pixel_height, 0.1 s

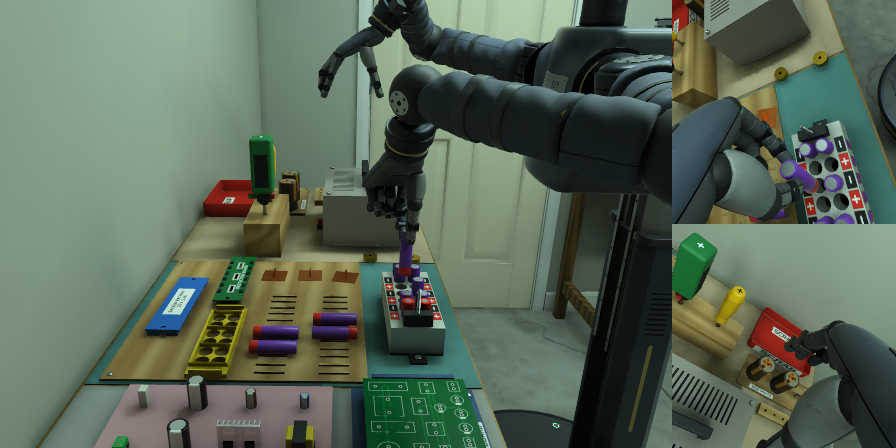R 35 143 1182, 0 100 0, -100 0 6, 96, tips 15 -12 123, 21 106 124, 4 106 125, -13 107 122, -28 104 102. L 107 297 755, 8 98 -18, 26 -20 -95, 5, tips 15 -32 124, 16 -61 126, 7 -44 68, -10 -42 60, -21 -40 55. Base. Camera 430, 0 35 94, 100 -1 0

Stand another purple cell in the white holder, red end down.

R351091287 L404234130502500500495t501494499i500505499m500500500r500500500l500500500 B500500500
